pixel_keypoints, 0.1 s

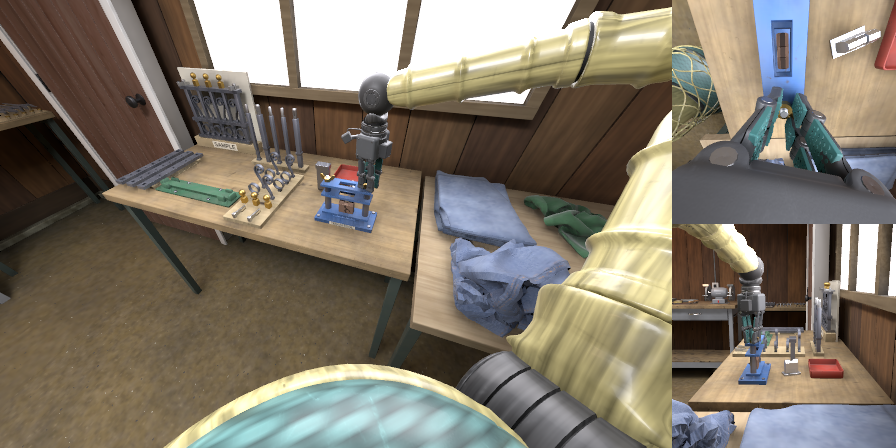R 97 -123 664, 1 74 67, 60 -54 59, 16. Base. Head -21 42. Camera 514, 0 -74 -67

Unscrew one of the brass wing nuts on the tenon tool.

R535378500530440501531433499 B500500500
